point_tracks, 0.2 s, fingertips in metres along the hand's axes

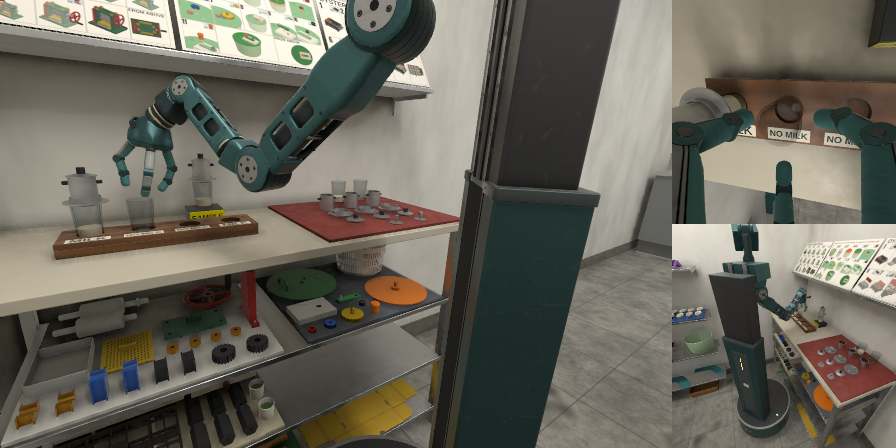R -457 -92 773, -27 93 24, 96 25 9, 69, tips 0 -43 152, 37 21 152, -37 21 152. Base. Camera 266, 3 -96 -26
0: (150.4, 134.4, 0.744)
1: (124.9, 179.5, 0.769)
2: (162.7, 189.4, 0.777)
3 thumb: (0.000, -0.043, 0.152)
4 index: (0.037, 0.021, 0.152)
5 middle: (-0.037, 0.021, 0.152)
base: (0.000, 0.000, 0.000)

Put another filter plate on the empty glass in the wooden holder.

0: (164.2, 134.1, 0.759)
1: (141.2, 179.2, 0.785)
2: (174.9, 187.6, 0.791)
3 thumb: (0.000, -0.039, 0.152)
4 index: (0.032, 0.019, 0.152)
5 middle: (-0.033, 0.019, 0.152)
